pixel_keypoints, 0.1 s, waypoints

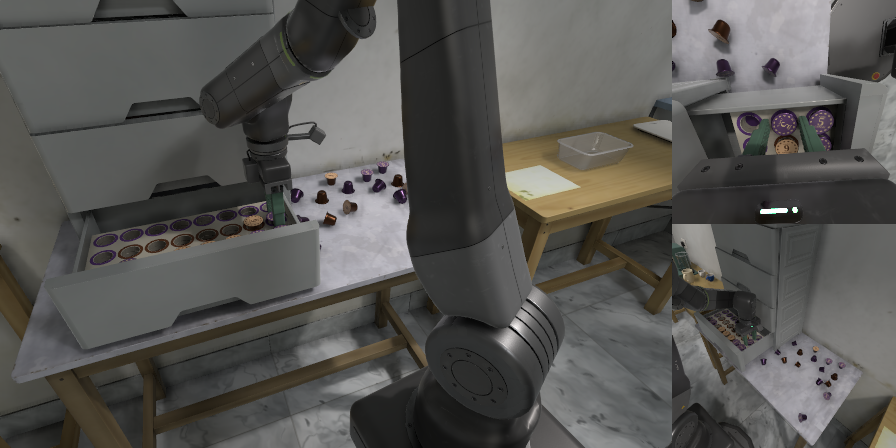R -115 -22 742, 1 82 57, 37 53 -77, 41. Base. Camera 536, -1 -82 -57

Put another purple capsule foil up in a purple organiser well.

R436378483439456485447480484 B500500500
